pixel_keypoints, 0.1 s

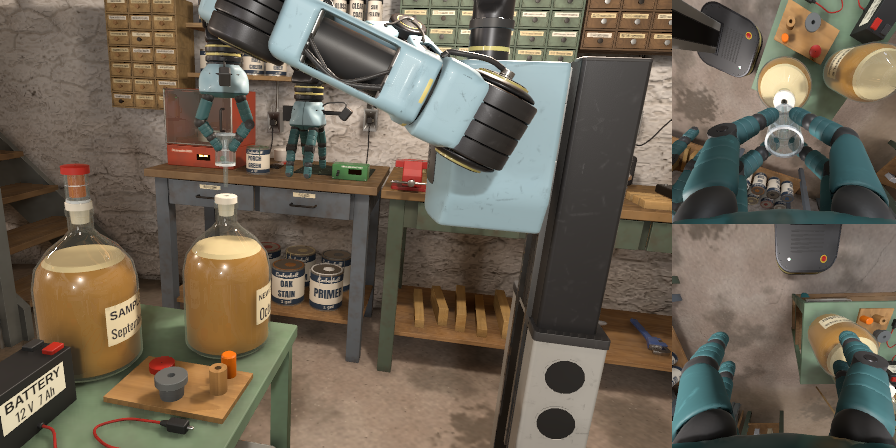R -61 -122 1008, -4 96 27, -20 25 -95, 112, tips 19 -66 131, 19 66 131, -19 66 131, -19 -66 131. L -197 -143 849, -4 96 27, -97 2 -23, 9, tips 20 13 129, 19 -13 130, -19 -12 130, -19 13 130. Base. Camera 487, 4 -96 -27

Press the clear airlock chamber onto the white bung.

R472326500 L388282500383386503395387500t499490496i501519491m501517492r501480490 B500500500
